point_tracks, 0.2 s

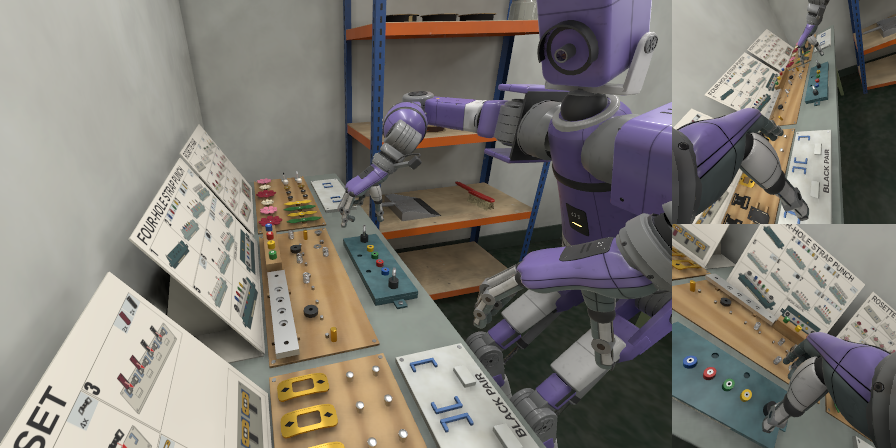R 67 -12 882, 2 89 45, -97 12 -20, 70, tips 15 -2 126, 20 97 126, 4 70 120, -10 40 66. L 235 123 391, 2 89 45, 75 28 -60, 96, tips 15 12 123, 21 -106 124, 4 -106 125, -13 -107 122. Base. Camera 478, -3 -89 -45
0: (361.8, 173.4, 0.829)
1: (377.9, 216.1, 0.891)
2: (344.2, 220.4, 0.873)
3: (0.015, -0.002, 0.126)
4: (0.020, 0.097, 0.126)
5: (0.004, 0.070, 0.120)
6: (-0.010, 0.040, 0.066)
10: (571.8, 239.0, 0.337)
11: (603.4, 356.9, 0.356)
12: (489.6, 308.5, 0.426)
13: (0.015, 0.012, 0.123)
14: (0.021, -0.106, 0.124)
15: (0.004, -0.106, 0.125)
16: (-0.013, -0.107, 0.122)
base: (0.000, 0.000, 0.000)

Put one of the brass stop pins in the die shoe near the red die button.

0: (361.9, 173.4, 0.829)
1: (382.6, 215.5, 0.894)
2: (339.5, 221.0, 0.871)
3: (0.015, -0.012, 0.123)
4: (0.023, 0.105, 0.124)
5: (0.006, 0.103, 0.125)
